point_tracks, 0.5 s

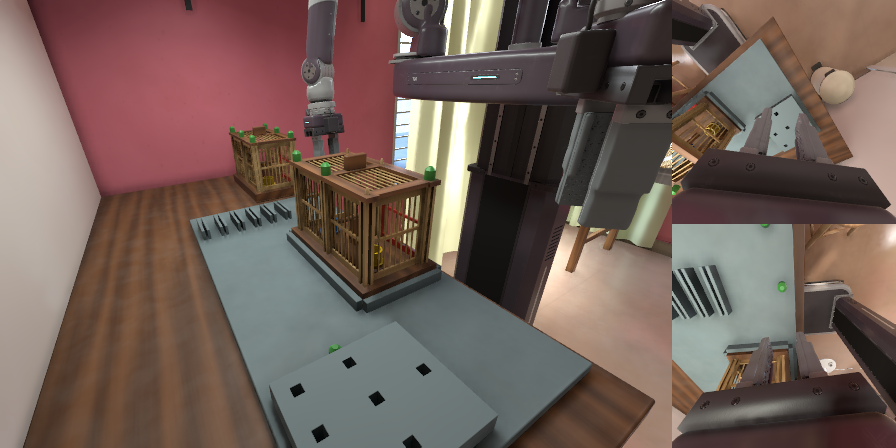R -22 -165 829, 10 95 30, 81 -26 53, 34. L 200 -18 240, 2 90 43, -25 42 -87, 34. Base. Camera 1137, -3 -90 -43
0: (321.8, 114.9, 0.793)
1: (318.6, 163.4, 0.814)
2: (335.1, 160.4, 0.843)
10: (655.5, 16.3, 0.189)
11: (609.5, 213.0, 0.216)
12: (575.8, 188.3, 0.264)
base: (0.000, 0.000, 0.000)

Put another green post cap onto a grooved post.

0: (314.8, 143.8, 0.871)
1: (311.8, 187.2, 0.894)
2: (328.0, 183.9, 0.919)
10: (653.7, 16.3, 0.189)
11: (608.1, 212.5, 0.217)
12: (574.8, 188.0, 0.264)
